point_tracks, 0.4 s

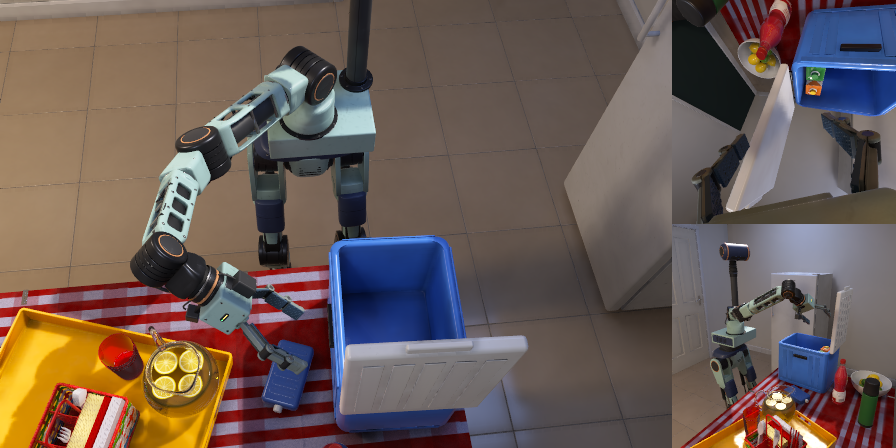R -66 198 1131, 75 51 42, -8 -56 82, 120. Camera 1602, 2 -50 -86
0: (241.2, 305.7, 1.081)
1: (298.6, 367.4, 1.074)
2: (295.9, 310.3, 1.189)

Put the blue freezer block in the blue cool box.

0: (240.1, 304.2, 1.143)
1: (296.5, 356.3, 1.167)
2: (267.2, 312.2, 1.274)
